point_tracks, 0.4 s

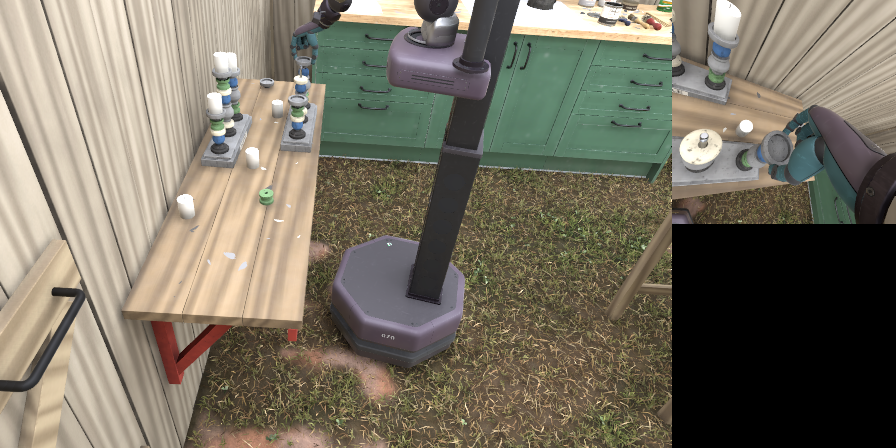R -109 -564 1621, -7 77 64, -89 -33 30, 34, tips 14 12 124, 15 78 126, 6 45 63, -10 43 56, -22 41 51. Base. Camera 1625, 6 -77 -64
0: (303.8, 20.7, 1.545)
1: (309.9, 59.1, 1.613)
2: (296.0, 55.5, 1.629)
3: (0.014, 0.012, 0.124)
4: (0.015, 0.078, 0.126)
5: (0.006, 0.045, 0.063)
6: (-0.010, 0.043, 0.056)
7: (-0.022, 0.041, 0.051)
base: (0.000, 0.000, 0.000)

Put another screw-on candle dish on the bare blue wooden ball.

0: (304.4, 21.2, 1.542)
1: (303.9, 60.0, 1.605)
2: (303.6, 55.6, 1.634)
3: (0.018, 0.032, 0.122)
4: (0.016, 0.061, 0.123)
6: (-0.011, 0.042, 0.057)
7: (-0.021, 0.041, 0.051)
